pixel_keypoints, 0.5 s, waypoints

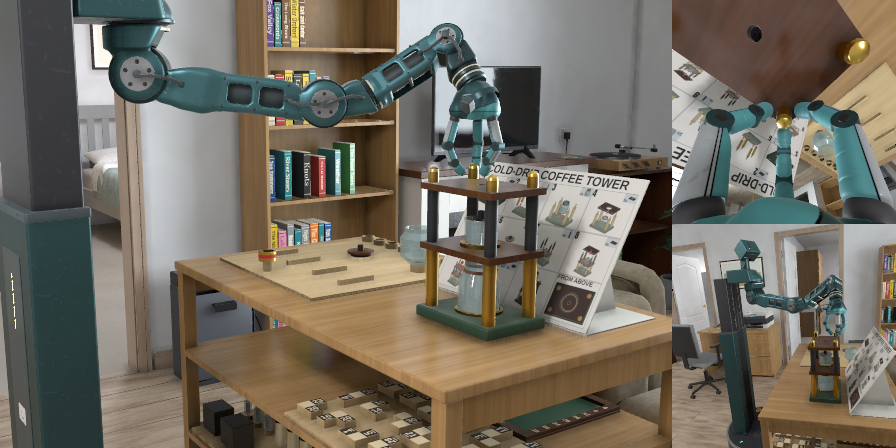R 262 -107 1577, 0 99 16, -67 -12 73, 31, tips 0 -24 153, 20 12 152, -20 12 152. Base. Camera 1273, -1 -98 -18

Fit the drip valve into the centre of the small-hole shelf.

R624285519639380516608378522t500487500i511506500m489507500 B500500500
